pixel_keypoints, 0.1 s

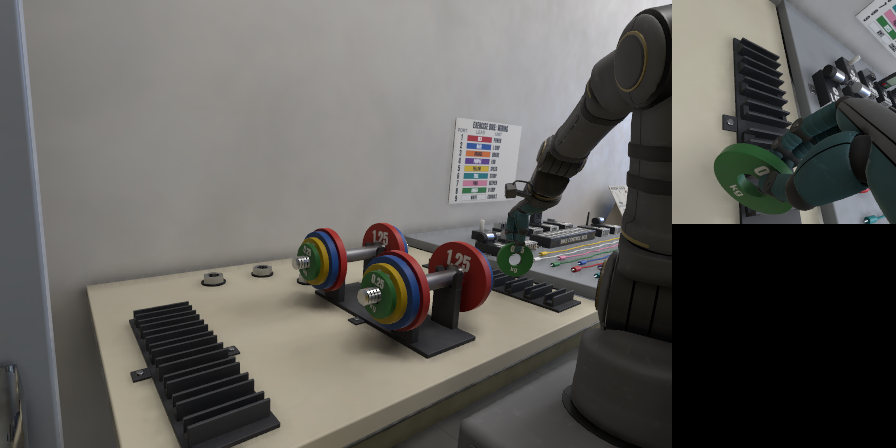R 376 48 813, -4 98 18, 6 -18 98, 4, tips 13 31 104, 20 48 105, 7 48 106. Base. Camera 301, 4 -98 -18

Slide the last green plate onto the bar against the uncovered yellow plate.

R677447474670536479670533470t502521491i499492497m497487493 B500500500
